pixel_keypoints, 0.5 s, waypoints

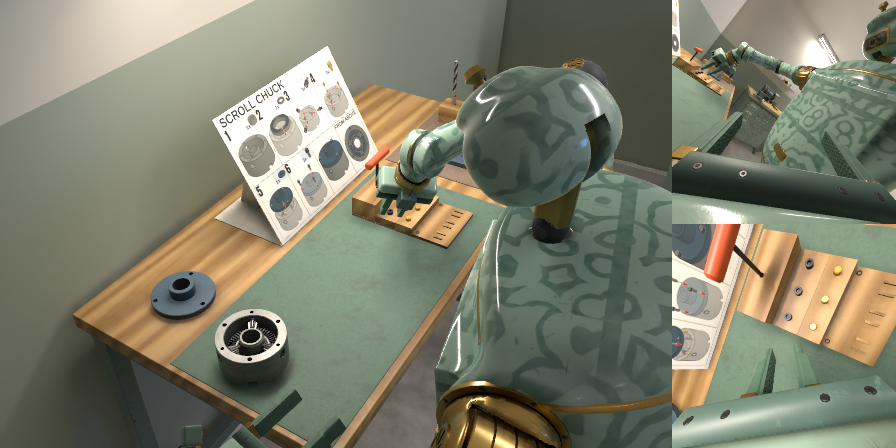R 118 -31 1361, -21 47 86, 98 13 17, 26. L -32 248 856, 72 -59 37, 50 6 -87, 110. Base. Camera 897, -2 -79 -62

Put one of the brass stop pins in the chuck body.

R588435527562477526580470530 L404869500 B500500500
